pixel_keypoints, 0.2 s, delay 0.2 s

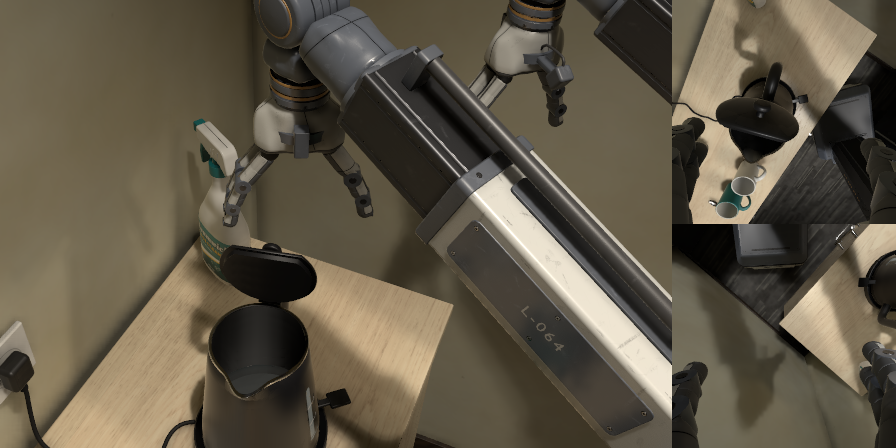R 210 -119 956, -5 72 69, -92 24 -31, 126, tips 0 -75 146, 12 74 147, -12 74 147. L -42 -19 858, -5 73 68, 100 -2 9, 126, tips 0 75 145, 12 -74 147, -12 -74 147. Camera 952, 5 -72 -69

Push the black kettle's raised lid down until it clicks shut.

R689226500717338500617372500 L479388586537515567417496591
